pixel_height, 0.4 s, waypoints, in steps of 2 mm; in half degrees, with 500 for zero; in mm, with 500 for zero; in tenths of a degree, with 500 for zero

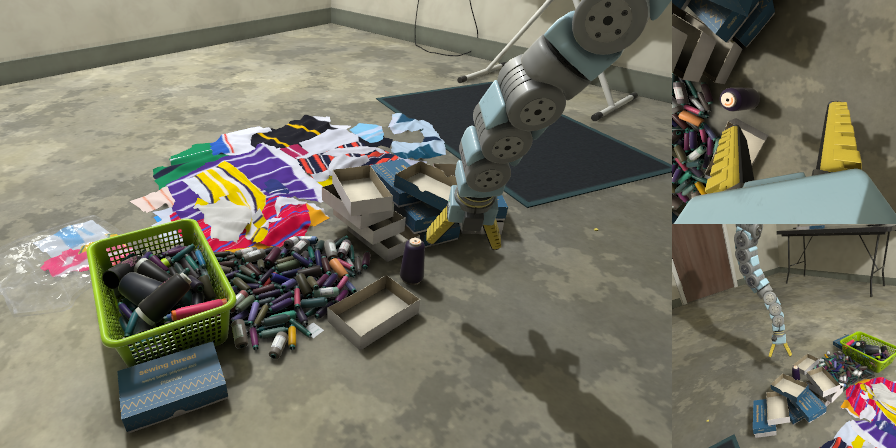R 249 559 773, 5 95 31, 99 0 -15, 92. Base. Camera 708, 0 56 83, 100 0 0

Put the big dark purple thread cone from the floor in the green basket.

R463242074500500500501 B562457593
